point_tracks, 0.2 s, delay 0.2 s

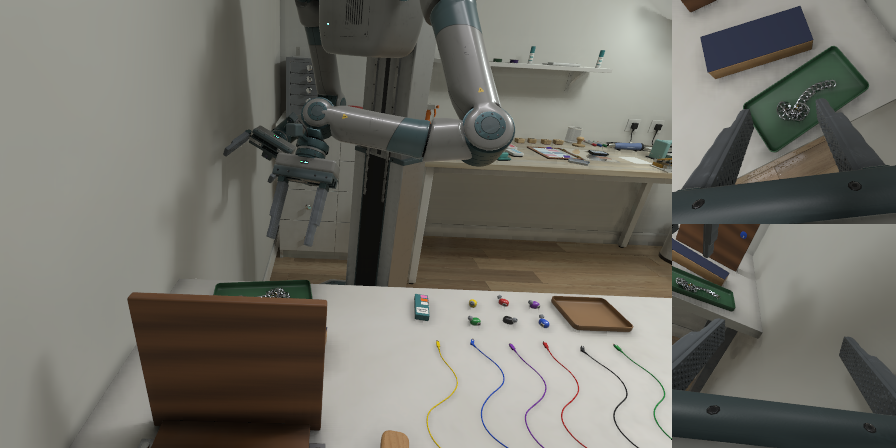R -234 -162 1048, -31 54 -79, -86 -52 -2, 128. L -93 25 785, -23 96 -15, -95 -18 27, 70. Camera 490, 5 -90 -42
0: (268.6, 146.3, 1.142)
1: (272.4, 177.3, 1.049)
2: (225.5, 149.0, 1.047)
10: (303.3, 179.4, 0.803)
11: (269.2, 231.1, 0.797)
12: (309.9, 239.5, 0.773)

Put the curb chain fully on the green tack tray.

done
